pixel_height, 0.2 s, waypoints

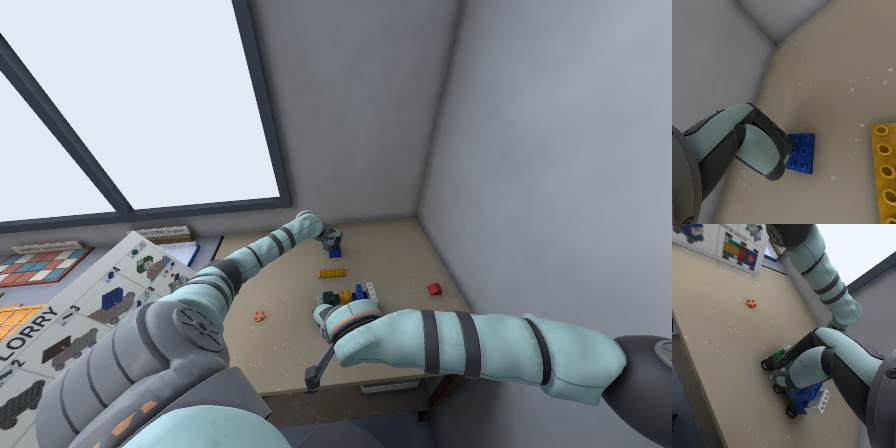R -44 483 223, 0 100 0, -49 0 87, 0, tips 13 31 105, 14 47 106, 5 36 62. L -35 604 600, 0 100 1, -67 0 -74, 0, tips 18 -37 68, 14 -45 106, 5 -37 62. Base. Head 40 35. Camera 623, -3 63 78, 100 5 0

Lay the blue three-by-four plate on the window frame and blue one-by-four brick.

R326334140t500499500i500500500m500500500 L334251016499500500500t500499500i500500500m500500500 B500500500
